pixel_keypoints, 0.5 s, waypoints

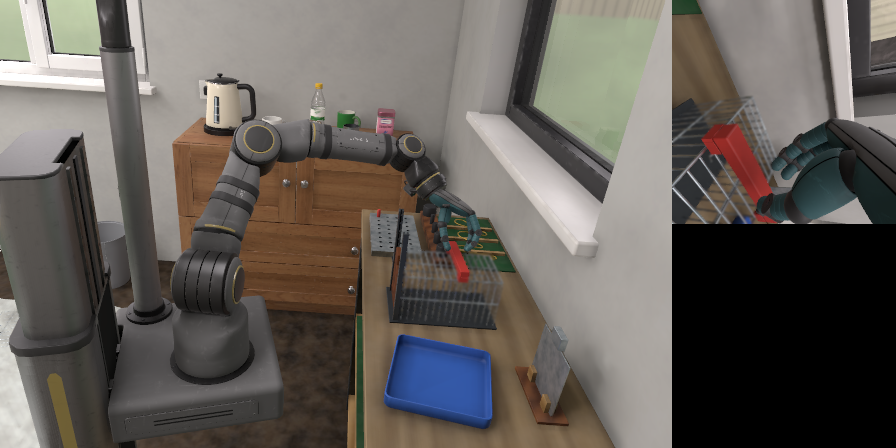R 246 43 1029, -3 99 -10, 99 2 -13, 26, tips 11 20 105, 18 59 106, 4 60 107. Base. Camera 621, 6 -90 -43

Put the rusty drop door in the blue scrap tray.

R600397437586487489618490449t501487499i500513499m500512499 B500500500
